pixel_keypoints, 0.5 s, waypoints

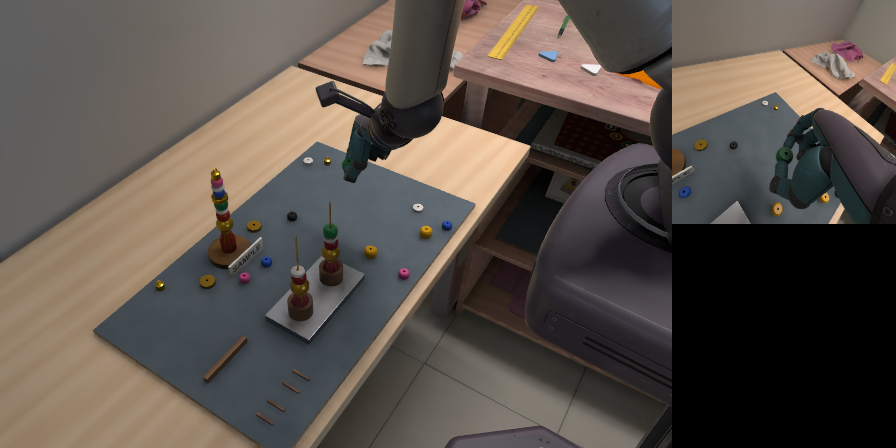R 20 -87 952, -33 67 66, 7 -68 73, 8, tips 18 30 106, 18 62 108, 6 44 63, -10 42 56, -22 42 51. Base. Camera 1512, -1 -73 -68

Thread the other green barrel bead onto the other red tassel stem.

R516365354486470369488457365t500505498i501493497m500500500r499501500l501499500 B500500500
